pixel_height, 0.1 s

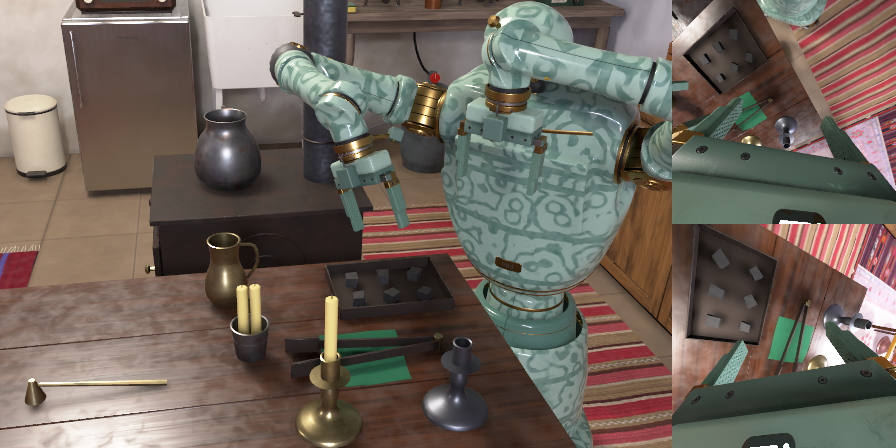R 89 586 1137, 34 90 -27, 60 -42 -68, 110. L 272 476 1089, 0 100 0, 83 0 -56, 110. Camera 776, 1 46 89, 100 -2 0

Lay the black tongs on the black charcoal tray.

R371221187512506512500 L495177300
